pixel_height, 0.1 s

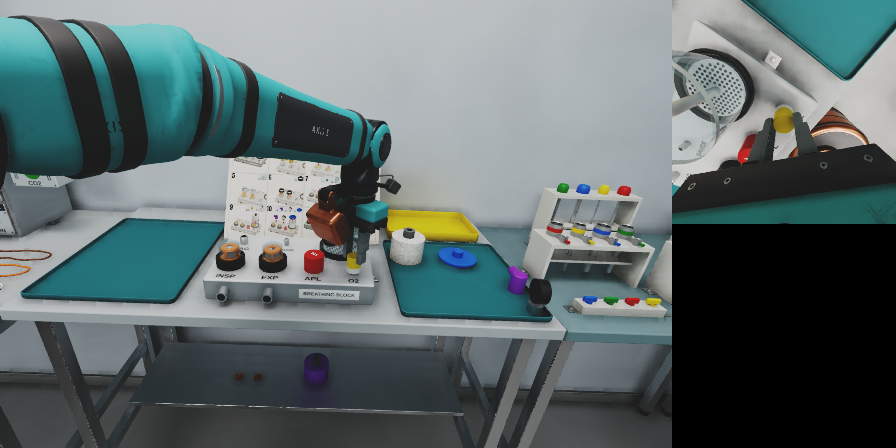R 52 340 604, 0 100 0, 73 0 -69, 26. Camera 436, 2 41 91, 100 -4 0

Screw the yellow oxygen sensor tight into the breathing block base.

R353254094500547500474
